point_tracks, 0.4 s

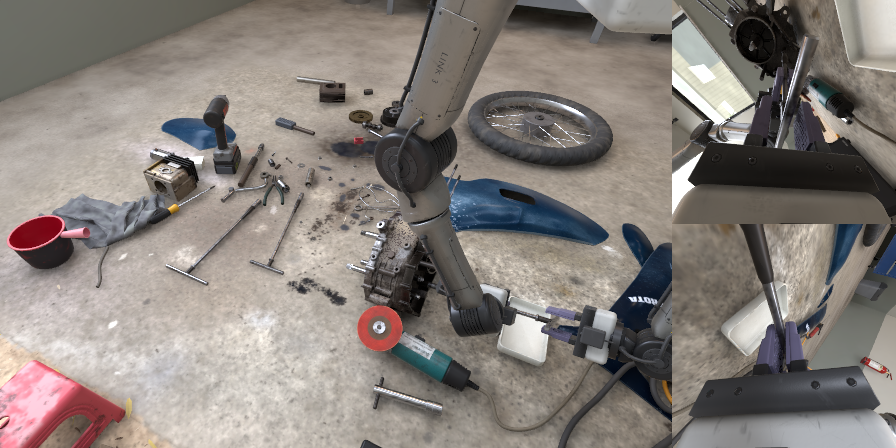R 357 180 865, 58 7 81, 20 -98 -6, 8. L 440 198 807, -79 -19 58, -19 98 6, 30. Base. Camera 839, 0 -74 -68
0: (482.5, 311.1, 0.768)
1: (496.2, 311.3, 0.866)
2: (499.1, 298.8, 0.864)
10: (621.2, 341.3, 0.737)
11: (547.3, 331.5, 0.808)
12: (552.8, 307.9, 0.805)
base: (0.000, 0.000, 0.000)

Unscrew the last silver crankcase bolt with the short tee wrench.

0: (482.0, 310.7, 0.768)
1: (496.4, 309.0, 0.866)
2: (498.4, 300.2, 0.865)
10: (636.0, 345.6, 0.723)
11: (559.3, 335.7, 0.791)
12: (565.3, 311.4, 0.795)
